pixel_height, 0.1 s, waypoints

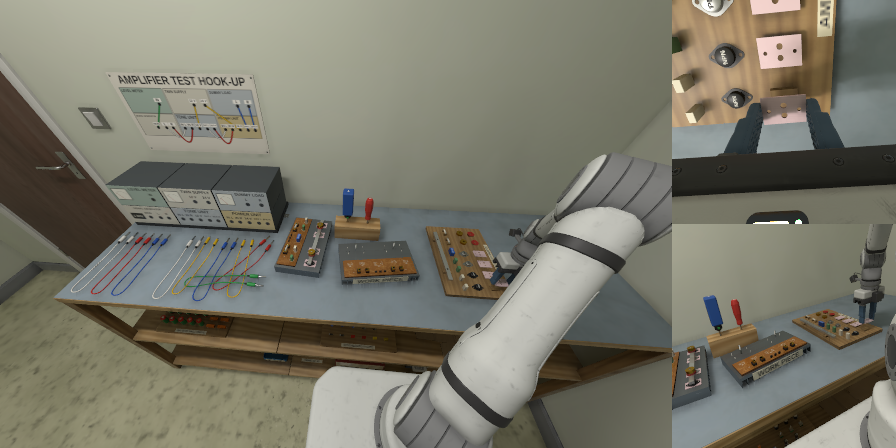R 556 652 417, 0 100 0, 100 0 -8, 43. Base. Camera 717, 0 68 73, 100 0 0

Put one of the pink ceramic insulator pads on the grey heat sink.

R498272095499500501495 B500500499
